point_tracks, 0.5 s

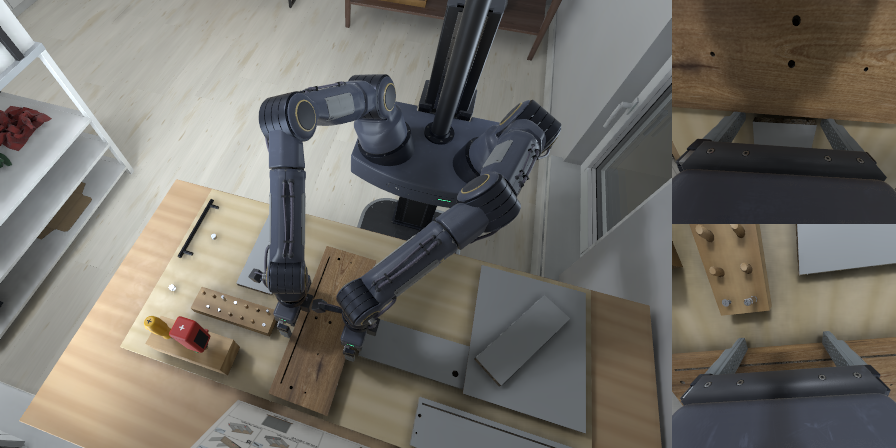R -97 216 973, 0 50 87, 32 -82 47, 110. L 53 263 945, 4 50 86, 32 -82 47, 110. Base. Camera 988, -2 -51 -86
0: (291.1, 293.4, 0.869)
1: (285.8, 335.1, 0.942)
2: (305.2, 286.7, 1.004)
10: (357.5, 317.1, 0.841)
11: (364.8, 307.0, 0.975)
12: (348.9, 358.4, 0.915)
base: (0.000, 0.000, 0.000)

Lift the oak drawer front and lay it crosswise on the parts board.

0: (293.8, 280.7, 0.822)
1: (287.7, 325.6, 0.895)
2: (310.2, 276.2, 0.956)
10: (357.3, 306.4, 0.793)
11: (365.5, 297.9, 0.927)
12: (346.2, 350.5, 0.867)
